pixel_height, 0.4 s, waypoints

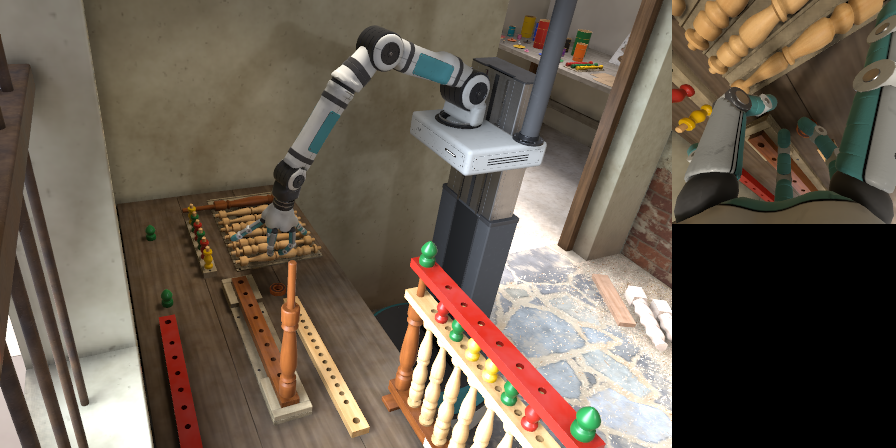R -118 912 1336, -17 98 5, 44 12 -89, 39, tips 0 -27 147, 113 -37 129, 16 22 147, -16 22 147, -113 -37 129. Base. Camera 1004, 4 52 85, 100 -7 0

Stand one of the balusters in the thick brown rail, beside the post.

R271240086515508492499t500500501i500500500m500500500r501500499l501500500 B500500500
